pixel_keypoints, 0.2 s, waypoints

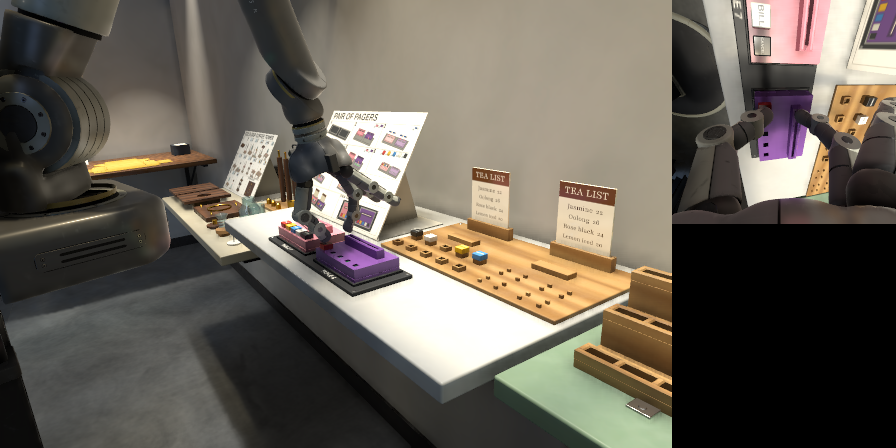R -1 5 890, 24 90 37, 84 -38 38, 29, tips 0 -27 176, 30 122 160, 0 26 178, -30 124 157. Base. Camera 327, -7 -96 -29

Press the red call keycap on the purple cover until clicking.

R484434508488528506511511509t500499500i500503497m500500500r500500499 B500500500
